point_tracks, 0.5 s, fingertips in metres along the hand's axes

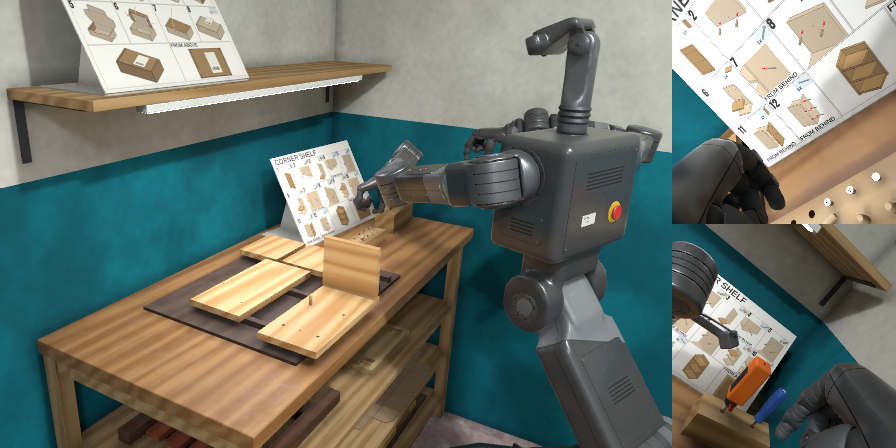R 418 -200 1781, -37 75 55, -70 -61 37, 8, tips 15 30 124, 15 64 126, 6 44 75, -10 41 66, -21 39 60. L 101 -30 1795, -10 98 17, 93 15 -34, 8, tips 18 -30 107, 18 -63 107, 6 -43 74, -10 -40 66, -21 -39 60. Base. Camera 689, 3 -94 -34
0: (490.5, 125.5, 1.715)
1: (474.1, 161.0, 1.776)
2: (466.9, 155.8, 1.787)
3 thumb: (0.015, 0.030, 0.124)
4 index: (0.015, 0.064, 0.126)
5 middle: (0.006, 0.044, 0.075)
6 ring: (-0.010, 0.041, 0.066)
7 little: (-0.021, 0.039, 0.060)
10: (371.8, 175.0, 1.774)
11: (371.9, 214.1, 1.790)
12: (363.3, 212.7, 1.799)
13 thumb: (0.018, -0.030, 0.107)
14 index: (0.018, -0.063, 0.107)
15 middle: (0.006, -0.043, 0.074)
16 ring: (-0.010, -0.040, 0.066)
17 little: (-0.021, -0.039, 0.060)
base: (0.000, 0.000, 0.000)

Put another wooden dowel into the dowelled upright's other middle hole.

0: (490.6, 125.6, 1.716)
1: (474.3, 161.1, 1.777)
2: (467.0, 155.8, 1.787)
3 thumb: (0.016, 0.030, 0.124)
7 little: (-0.021, 0.039, 0.059)
10: (365.3, 188.7, 1.783)
11: (366.2, 227.4, 1.800)
12: (357.5, 226.2, 1.807)
